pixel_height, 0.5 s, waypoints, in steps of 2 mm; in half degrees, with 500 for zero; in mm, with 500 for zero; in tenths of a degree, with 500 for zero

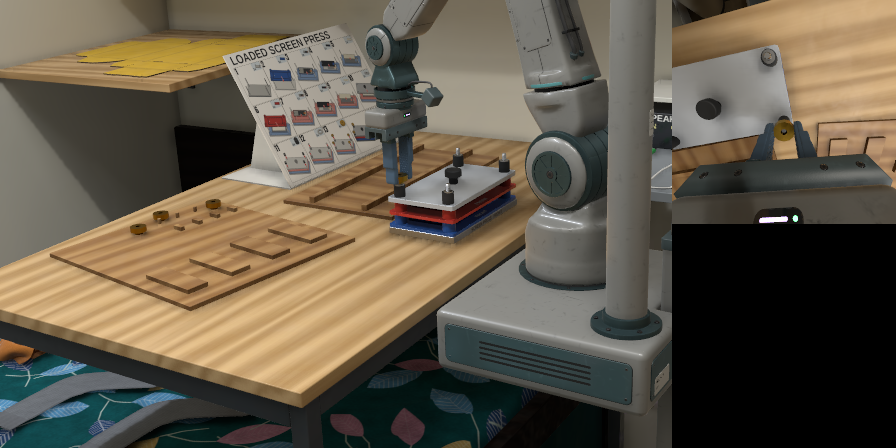R 72 514 1724, 0 100 -1, -67 0 -74, 27. Base. Camera 1461, -2 33 94, 100 7 0

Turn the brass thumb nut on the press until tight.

R398173474501486501514 B500500500
